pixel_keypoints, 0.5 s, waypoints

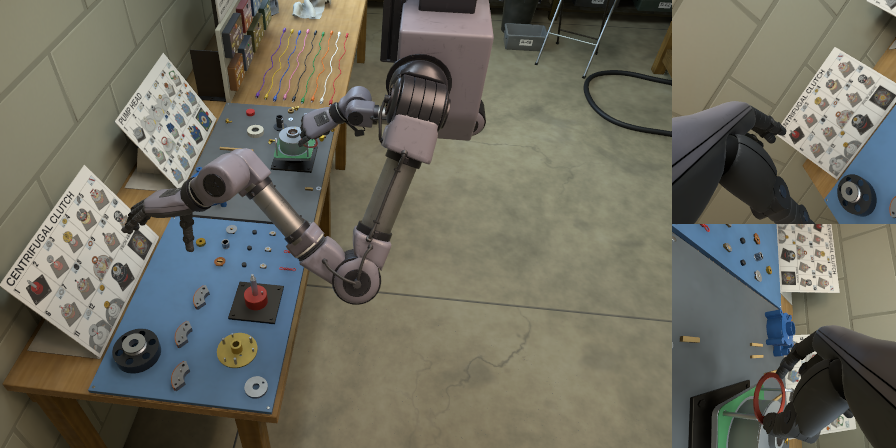R -90 -267 1791, -38 21 90, -83 35 -43, 27, tips 14 17 125, 23 72 125, 5 45 63, -12 42 56, -28 40 51. L -349 21 1154, -29 79 55, 91 41 -11, 96, tips 15 12 123, 26 -105 124, 5 -106 125, -16 -106 122, -40 -102 103. Base. Camera 1213, 0 -71 -70

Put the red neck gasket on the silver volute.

R451325532460352528450352540t501510499i499492499m500500500r500499500l500500500 L336442500 B500500500
